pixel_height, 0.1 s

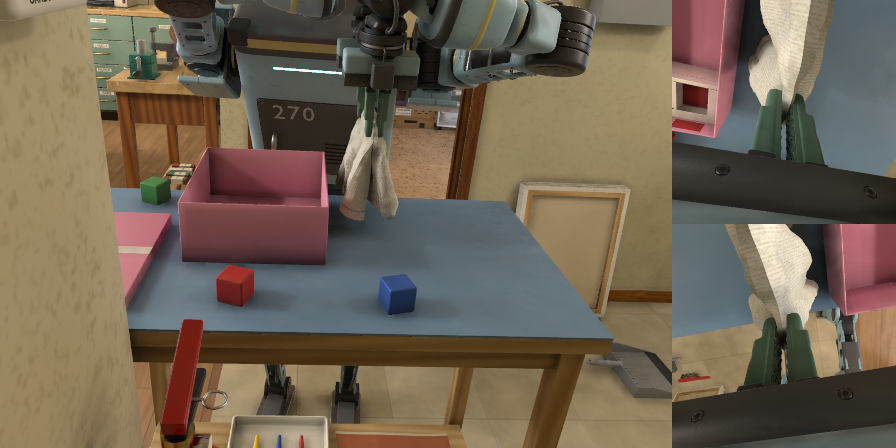R 67 243 983, 1 100 -8, -100 0 -6, 7. L 74 243 871, 0 100 9, 100 0 6, 6. Base. Camera 434, 2 43 90, 100 -5 0

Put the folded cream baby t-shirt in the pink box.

R357111189500500500499 L364128189500500500498 B500500500
